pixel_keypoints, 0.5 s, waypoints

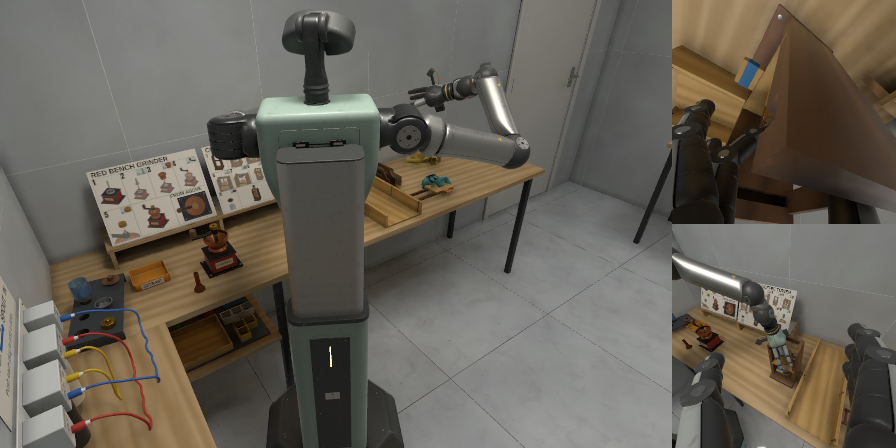R 265 -449 1542, -81 8 58, 47 -52 71, 126, tips 0 -75 145, 23 74 147, 0 74 147, -23 74 147. L 18 -209 1861, 19 66 73, -89 -20 41, 10, tips 0 14 145, 23 -78 145, 0 -13 146, -23 -77 145. Base. Camera 997, -3 -85 -52

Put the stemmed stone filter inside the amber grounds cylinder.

R600307500563329500576311500i500500500m500500500r500500500 L498395493499425495508427491t500502500i500497499m500498499r500497499 B500500500
